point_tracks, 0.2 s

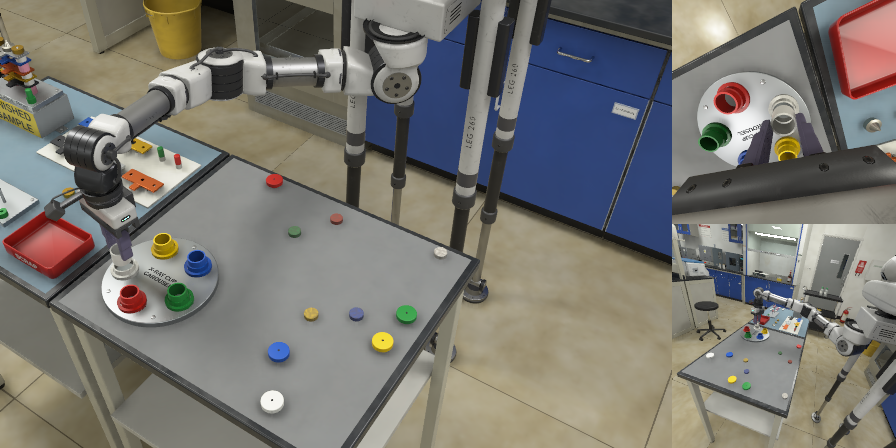R -396 42 1266, -1 73 68, -74 -47 49, 33. Base. Camera 972, 0 -73 -69
0: (104.1, 196.5, 1.184)
1: (126.9, 253.3, 1.253)
2: (110.0, 239.2, 1.279)
base: (0.000, 0.000, 0.000)

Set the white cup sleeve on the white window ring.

0: (104.5, 199.0, 1.188)
1: (126.8, 255.0, 1.258)
2: (110.8, 241.7, 1.282)
